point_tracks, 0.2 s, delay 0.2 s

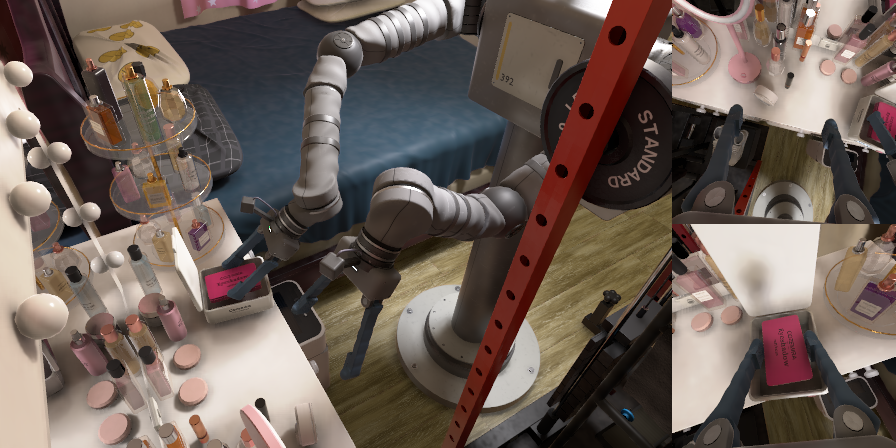R -208 110 939, -70 65 31, -31 -66 69, 64. L -17 177 716, -43 82 37, -56 -57 60, 124. Camera 787, -1 -72 -69
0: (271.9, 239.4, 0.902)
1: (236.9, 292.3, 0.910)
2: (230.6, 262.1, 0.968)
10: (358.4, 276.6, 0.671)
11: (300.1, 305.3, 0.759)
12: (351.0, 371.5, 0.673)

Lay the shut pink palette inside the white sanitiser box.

0: (273.4, 251.5, 0.927)
1: (239.6, 304.8, 0.931)
2: (232.3, 271.2, 0.995)
10: (358.3, 276.6, 0.671)
11: (300.1, 305.3, 0.759)
12: (350.9, 371.5, 0.673)
